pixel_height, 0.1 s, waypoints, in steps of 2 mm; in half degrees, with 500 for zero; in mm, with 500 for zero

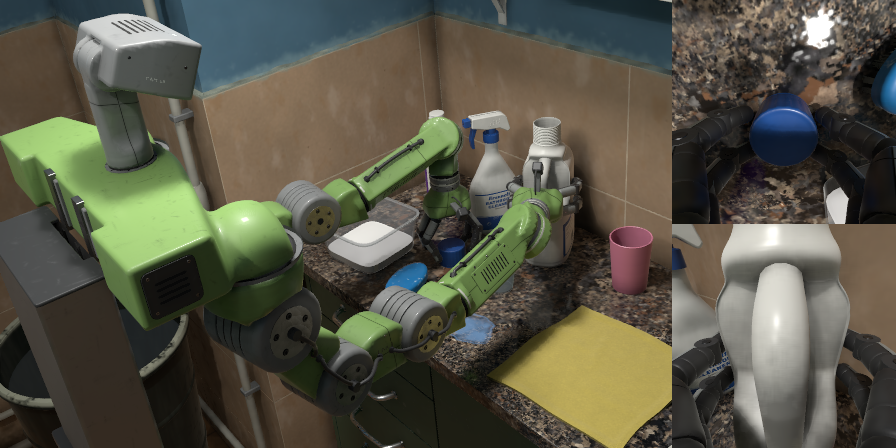R 301 848 1498, 35 21 91, 93 0 -36, 90, tips 19 -52 146, 18 54 147, -18 57 147, -18 -55 147. L 103 964 1507, 0 100 0, -96 0 -27, 54, tips 19 35 145, 18 -35 146, -18 -31 146, -18 31 145. Camera 1902, -7 50 86, 99 14 0

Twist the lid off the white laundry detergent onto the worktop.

R545190529501500500529t499485500i500514500m500515500r500487500 L449243474500500500532t499516501i500485501m500481501r500520501
